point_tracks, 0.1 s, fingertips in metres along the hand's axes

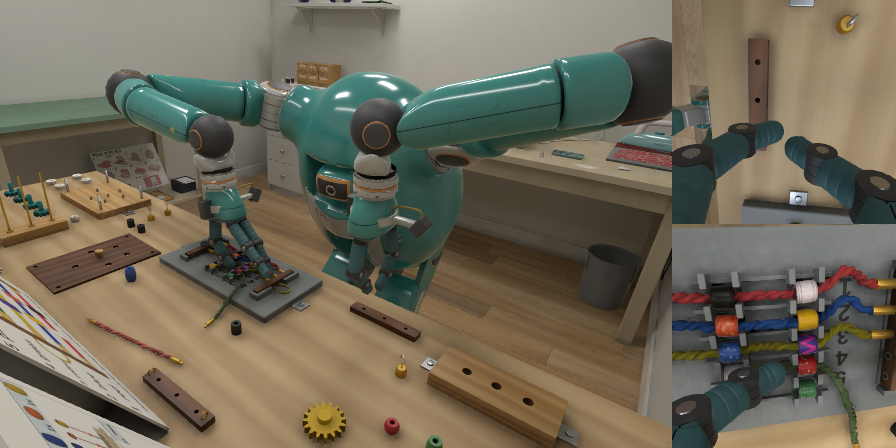R -192 74 780, 7 94 33, 79 15 -59, 83, tips 0 -8 143, 12 82 143, -12 103 128. L 52 87 634, 0 88 47, -61 37 -70, 48, tips 0 9 145, 12 -9 146, -12 -103 128. Base. Camera 434, 4 -91 -42
0: (221.8, 201.0, 0.740)
1: (214.9, 257.2, 0.811)
2: (250.6, 268.7, 0.750)
3 thumb: (0.000, -0.008, 0.143)
4 index: (0.012, 0.082, 0.143)
5 middle: (-0.012, 0.103, 0.128)
10: (373.1, 209.2, 0.578)
11: (356.5, 291.4, 0.610)
12: (381.3, 270.4, 0.658)
13 thumb: (0.000, 0.009, 0.145)
14 index: (0.012, -0.009, 0.146)
15 middle: (-0.012, -0.103, 0.128)
base: (0.000, 0.000, 0.000)

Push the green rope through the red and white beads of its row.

0: (221.0, 196.8, 0.738)
1: (214.1, 253.4, 0.809)
2: (250.0, 264.8, 0.748)
3 thumb: (0.000, -0.008, 0.140)
5 middle: (-0.012, 0.104, 0.129)
10: (372.7, 209.1, 0.578)
11: (356.0, 291.3, 0.610)
12: (381.0, 270.3, 0.658)
14 index: (0.012, -0.008, 0.146)
